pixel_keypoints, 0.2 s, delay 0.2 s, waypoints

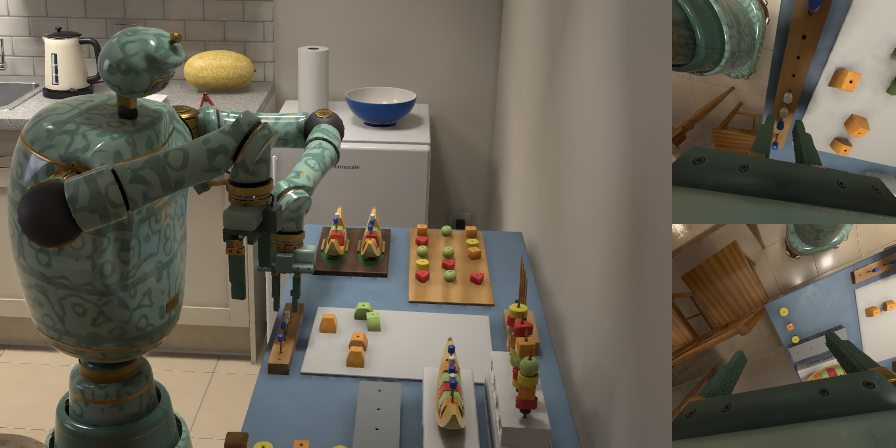R -127 77 1416, 0 93 36, 25 -35 90, 110. L -100 162 1857, -3 98 22, 100 5 -7, 26. Base. Camera 1721, 1 -93 -37

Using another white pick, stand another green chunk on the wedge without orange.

R414462500401599500430548500 L452543504462631504439629504 B500500500
